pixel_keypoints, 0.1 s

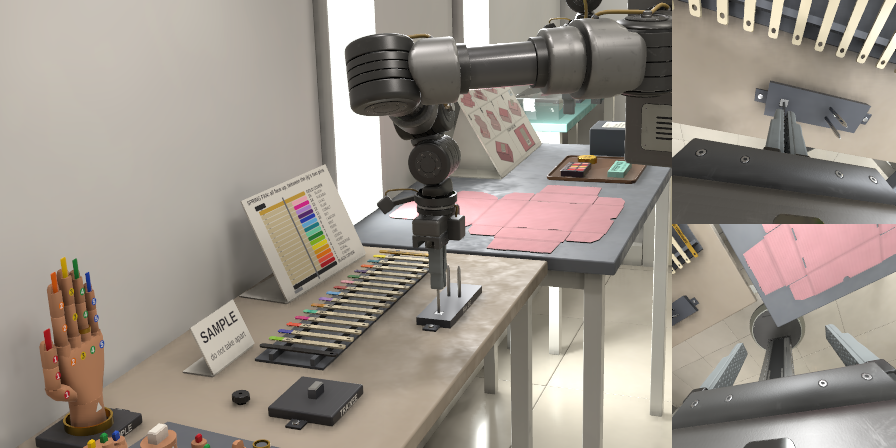R 476 -234 2051, 5 96 28, 61 -25 75, 110. L 172 95 1783, 6 96 28, 41 -28 87, 3. Camera 665, -6 -96 -28

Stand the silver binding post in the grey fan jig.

R745225500729326500758310500 L598480500605577504596589496
